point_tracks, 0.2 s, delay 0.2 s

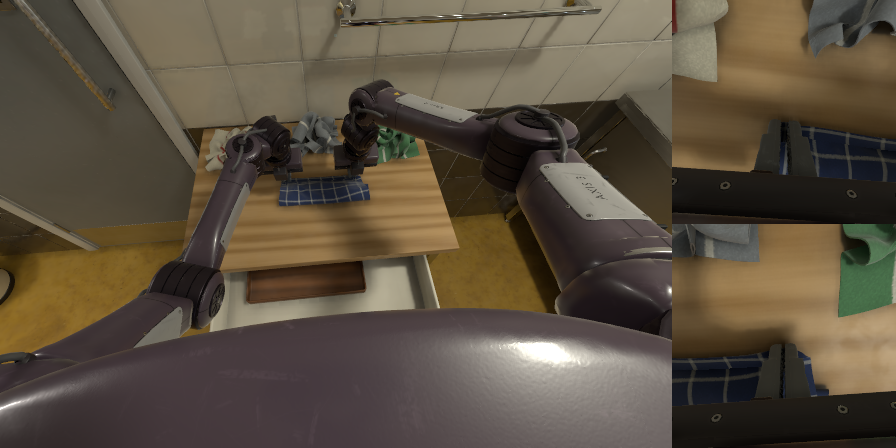R 48 -150 809, -3 26 96, 99 -10 5, 2. L -145 -134 801, -2 26 96, 99 -9 5, 6. Base. Camera 787, 0 -47 -88
0: (355.3, 150.4, 0.693)
1: (347.6, 171.9, 0.809)
2: (355.0, 171.2, 0.810)
10: (277.4, 155.8, 0.686)
11: (289.3, 176.2, 0.802)
12: (280.1, 176.9, 0.801)
base: (0.000, 0.000, 0.000)

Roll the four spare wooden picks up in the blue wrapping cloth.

0: (357.9, 149.8, 0.695)
1: (345.4, 171.7, 0.809)
2: (362.3, 170.3, 0.811)
10: (276.0, 156.1, 0.688)
11: (292.1, 176.0, 0.805)
12: (274.6, 177.5, 0.802)
